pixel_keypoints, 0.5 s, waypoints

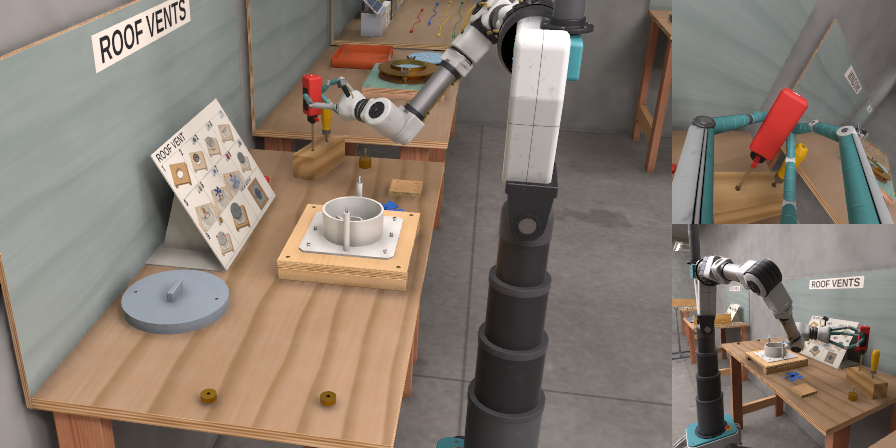R -54 -357 2157, -60 -32 73, 80 -26 54, 30, tips 0 -34 198, 4 15 194, -4 15 194. Base. Camera 850, 0 -90 -43

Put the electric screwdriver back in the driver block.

R506321501471311500488305502t500550481i470468478m531469478 B500500500
